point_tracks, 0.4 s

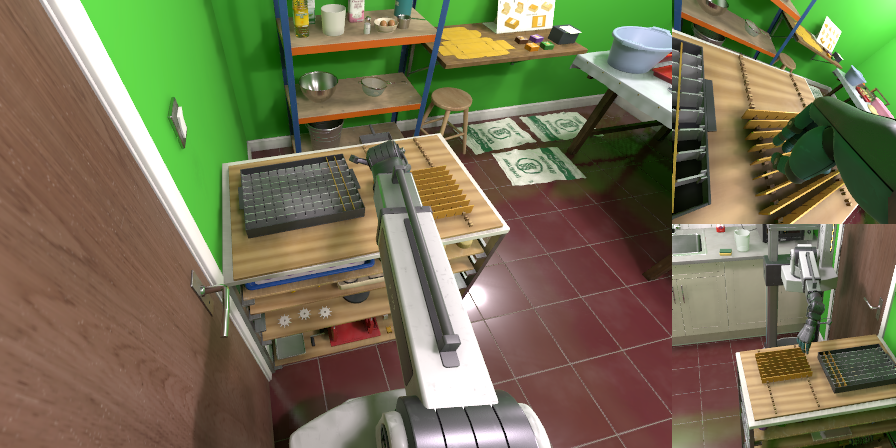R 157 -122 994, 1 60 80, 47 -71 52, 7, tips 15 36 122, 24 59 122, 6 58 122, -9 31 78, -18 32 70. Base. Head -10 50. Camera 1673, 0 -64 -77
0: (391.3, 153.0, 0.898)
1: (384.6, 186.1, 0.986)
2: (388.1, 180.4, 1.001)
3: (0.015, 0.036, 0.122)
4: (0.024, 0.059, 0.122)
5: (0.006, 0.058, 0.122)
6: (-0.009, 0.031, 0.078)
7: (-0.018, 0.032, 0.070)
base: (0.000, 0.000, 0.000)
head: (-0.170, 0.878)

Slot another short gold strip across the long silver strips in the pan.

0: (415.8, 159.5, 0.881)
1: (407.7, 192.9, 0.969)
2: (408.2, 186.2, 0.985)
3: (0.014, 0.036, 0.122)
5: (0.006, 0.059, 0.122)
6: (-0.008, 0.031, 0.078)
7: (-0.018, 0.032, 0.071)
